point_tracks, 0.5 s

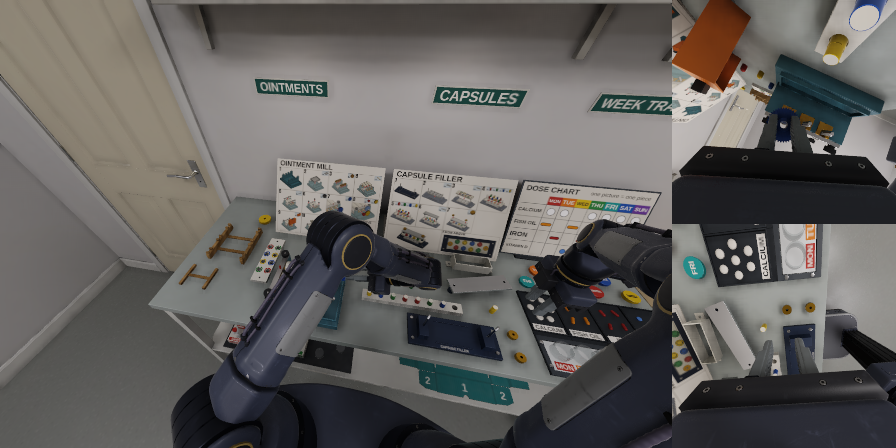R 491 195 566, -1 72 69, -18 68 -71, 31. L 47 151 711, -82 11 56, -17 89 -43, 18. Base. Camera 706, 0 -72 -69
0: (569.9, 274.7, 0.484)
1: (530.8, 293.2, 0.585)
2: (539.8, 312.4, 0.548)
10: (387.4, 272.3, 0.644)
11: (349.5, 278.2, 0.702)
12: (351.3, 266.0, 0.719)
base: (0.000, 0.000, 0.000)

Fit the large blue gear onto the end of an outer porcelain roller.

0: (570.0, 274.5, 0.483)
1: (530.9, 293.1, 0.584)
2: (539.9, 312.3, 0.548)
10: (386.0, 276.5, 0.658)
11: (349.4, 279.2, 0.720)
12: (350.3, 272.8, 0.729)
